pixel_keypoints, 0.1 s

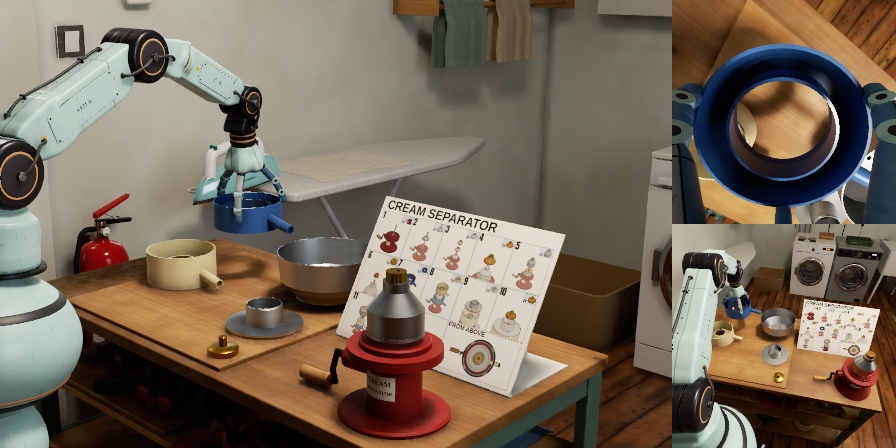R -206 -47 2230, 3 91 42, 78 24 -58, 142, tips 0 -87 143, 75 42 144, -75 42 143. Base. Camera 721, 0 -97 -26

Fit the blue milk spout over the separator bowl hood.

R415393477393455478445479477t500519506i472483508m525487508
